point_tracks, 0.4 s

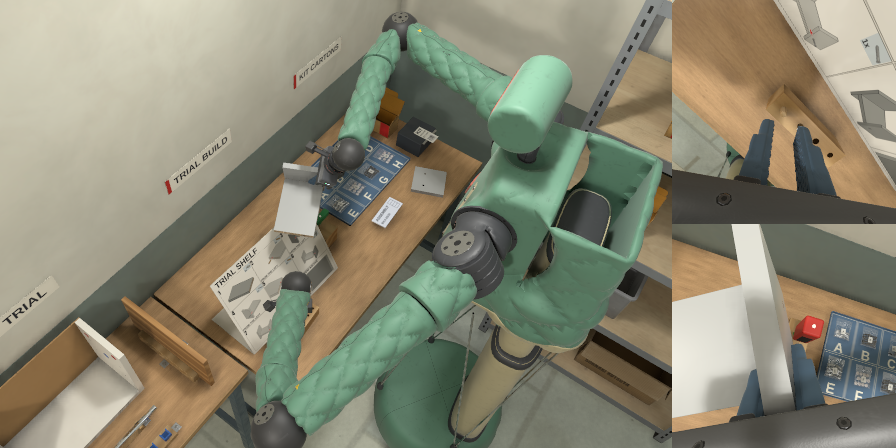R -67 -140 1792, -49 24 84, 16 -92 35, 16. L -118 298 1842, -3 59 81, -3 -81 59, 20. Base. Camera 2596, 4 -59 -81
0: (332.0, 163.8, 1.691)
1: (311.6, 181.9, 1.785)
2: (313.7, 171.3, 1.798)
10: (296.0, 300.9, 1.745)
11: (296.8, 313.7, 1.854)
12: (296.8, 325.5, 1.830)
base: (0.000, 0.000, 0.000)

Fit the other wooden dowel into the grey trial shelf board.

0: (332.1, 163.6, 1.691)
1: (312.0, 179.3, 1.788)
2: (313.2, 173.4, 1.795)
10: (295.9, 306.5, 1.772)
11: (296.7, 318.8, 1.880)
12: (296.7, 330.5, 1.857)
